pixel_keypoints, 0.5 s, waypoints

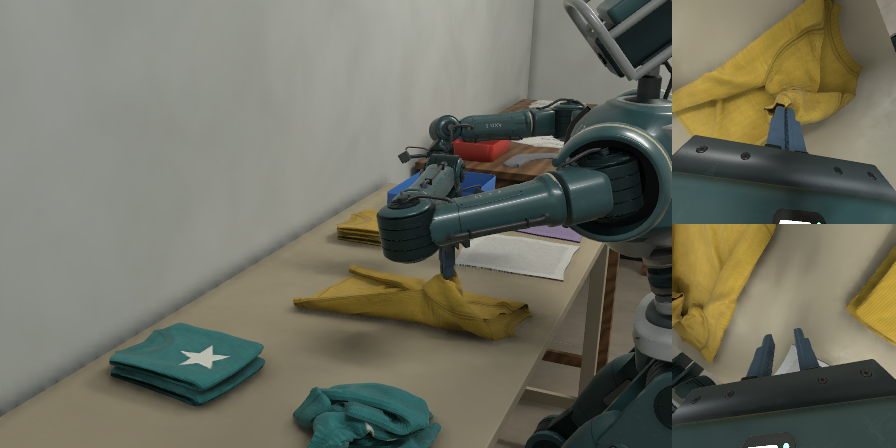R 221 -10 1921, -14 99 -2, -29 -2 96, 29. L 214 88 1619, 8 88 47, 30 43 -85, 2. Base. Camera 676, 0 -95 -30

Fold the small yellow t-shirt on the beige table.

R593419511586493507584496508 L616493536619578531615569534 B500500500
